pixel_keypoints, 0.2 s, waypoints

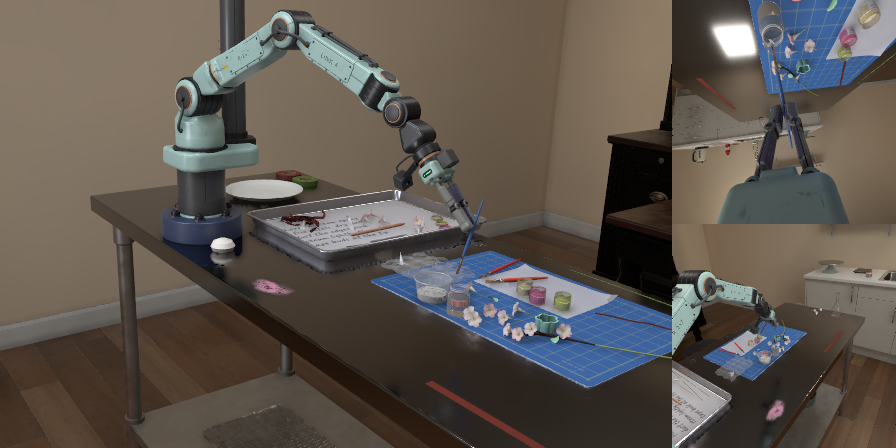R 201 -6 1126, 48 86 -20, 64 -18 74, 5. Camera 472, 3 -96 -29

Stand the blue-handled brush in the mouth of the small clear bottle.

R591400501628497502634493499
